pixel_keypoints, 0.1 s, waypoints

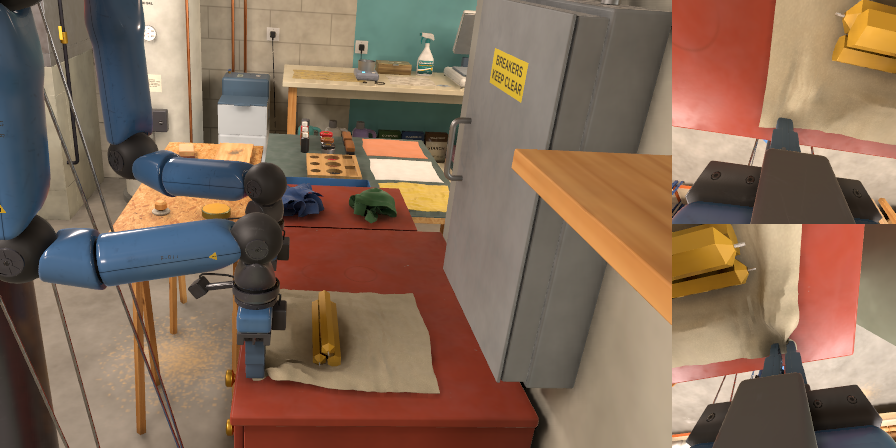R -127 225 958, -6 91 40, 5 40 -91, 9. L -139 132 1167, -6 91 40, 5 41 -91, 0. Base. Camera 1530, 6 -91 -40

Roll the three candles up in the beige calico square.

R420615502420706499418720504 L429514497428607489429591504 B500500500
